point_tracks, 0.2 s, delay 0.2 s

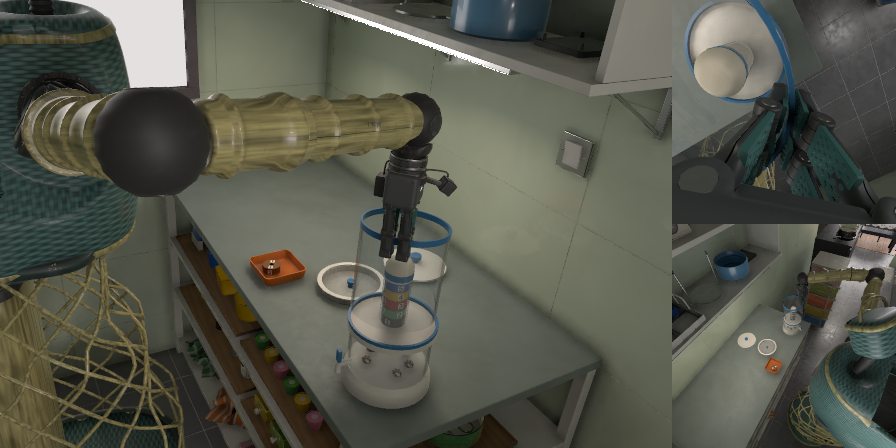R 105 43 1063, -10 92 38, -31 34 -89, 6. Base. Camera 884, 7 -88 -47
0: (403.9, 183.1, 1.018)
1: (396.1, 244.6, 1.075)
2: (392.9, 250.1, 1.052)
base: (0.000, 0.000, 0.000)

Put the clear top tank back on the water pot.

0: (403.4, 185.2, 1.019)
1: (395.3, 246.9, 1.074)
2: (392.8, 251.2, 1.057)
